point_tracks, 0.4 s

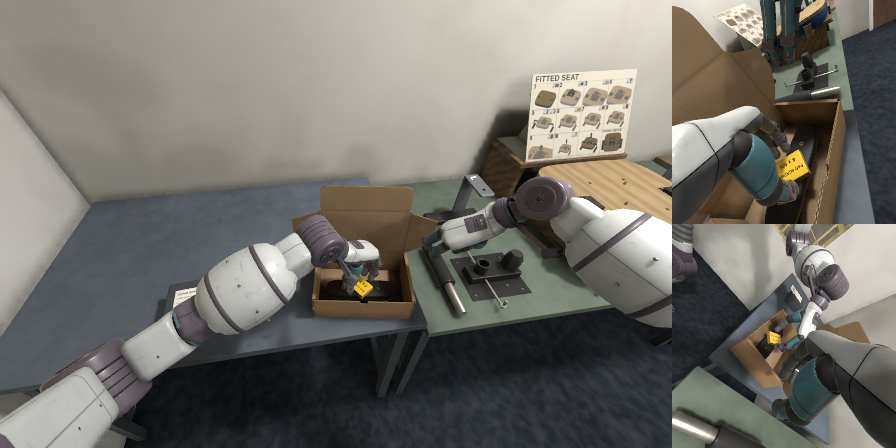R 281 67 740, -1 39 92, -100 8 -4, 35, tips 21 30 153, 30 85 154, 6 85 154. L 66 153 800, 0 73 69, -74 46 -49, 48, tips 21 -21 153, 34 -90 155, 9 -89 155. Base. Head 5 44. Camera 740, 0 -72 -69
0: (465.1, 232.3, 0.630)
1: (455.8, 248.4, 0.742)
2: (434.7, 250.2, 0.739)
3: (0.021, 0.030, 0.153)
4: (0.030, 0.085, 0.154)
5: (0.006, 0.085, 0.154)
10: (361.7, 249.9, 0.717)
11: (350.2, 285.7, 0.783)
12: (367.4, 272.0, 0.816)
13: (0.021, -0.021, 0.153)
14: (0.034, -0.090, 0.155)
15: (0.009, -0.089, 0.155)
base: (0.000, 0.000, 0.000)
head: (0.086, 0.768)

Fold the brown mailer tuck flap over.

0: (482.8, 226.7, 0.599)
1: (467.2, 235.8, 0.718)
2: (447.9, 244.2, 0.711)
10: (339.1, 227.4, 0.685)
11: (329.1, 270.7, 0.737)
12: (351.4, 261.1, 0.765)
13: (0.021, -0.024, 0.153)
14: (0.034, -0.092, 0.155)
15: (0.009, -0.092, 0.155)
